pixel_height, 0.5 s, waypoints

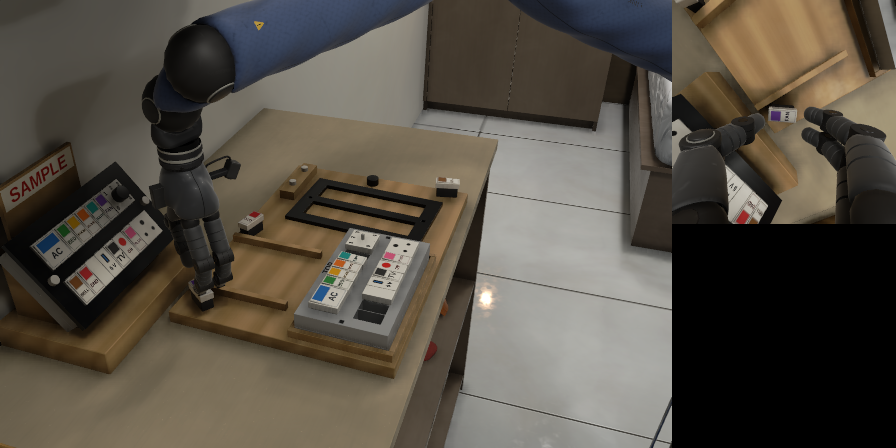R -211 606 834, 1 100 0, 57 0 -82, 50, tips 0 -37 177, 15 35 178, -15 36 178. Base. Camera 697, -1 54 84, 100 1 0

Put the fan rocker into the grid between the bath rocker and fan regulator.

R198278068500500500493t500504500i500496500m500497500 B500500500
